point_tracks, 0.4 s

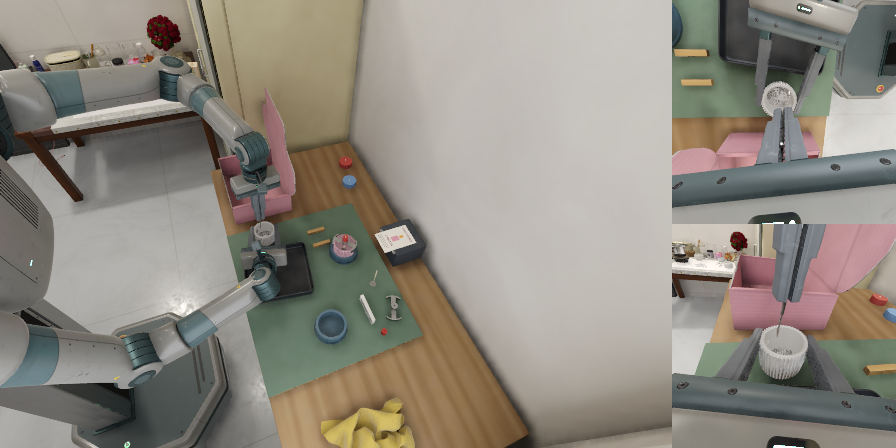R -235 20 1141, -17 -54 82, 99 -8 14, 65. L -237 -27 1078, -9 63 77, -85 34 -39, 3. Base. Camera 989, 6 -60 -80
0: (263.4, 251.4, 1.042)
1: (250.4, 230.2, 1.135)
2: (276.5, 228.0, 1.147)
10: (255.4, 186.7, 0.986)
11: (255.0, 215.5, 1.074)
12: (262.1, 212.9, 1.083)
base: (0.000, 0.000, 0.000)

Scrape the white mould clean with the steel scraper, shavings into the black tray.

0: (264.2, 252.4, 1.045)
1: (252.9, 231.4, 1.139)
2: (276.2, 229.5, 1.150)
10: (253.3, 183.5, 0.975)
11: (256.1, 213.5, 1.062)
12: (261.0, 209.8, 1.073)
